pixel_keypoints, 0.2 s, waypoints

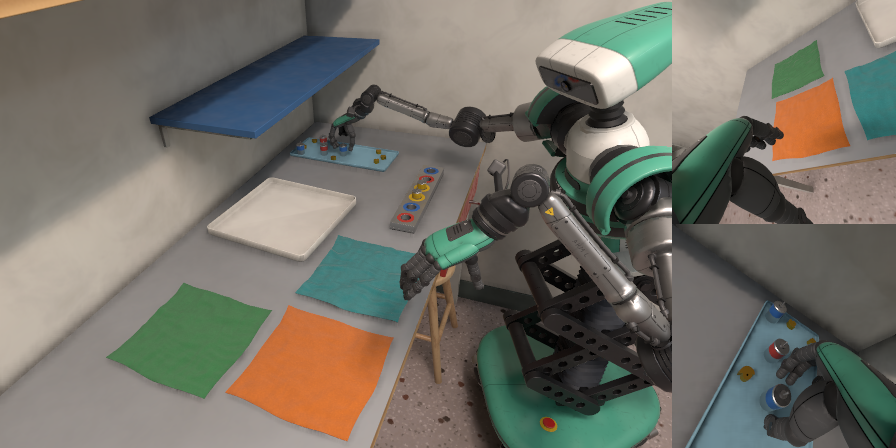R 25 -278 1693, 4 83 56, -85 -27 46, 45, tips 15 17 124, 24 76 125, 6 76 126, -10 40 66, -22 39 60. L 178 100 794, 5 83 56, 100 -2 -6, 96, tips 15 12 123, 21 -106 124, 4 -106 125, -12 -107 122, -28 -104 102. Base. Camera 760, -5 -83 -56

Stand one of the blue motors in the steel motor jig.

R505334500513385501499380498t500505500i500495500m500494500r500500500l500501500 L611499500 B500500500
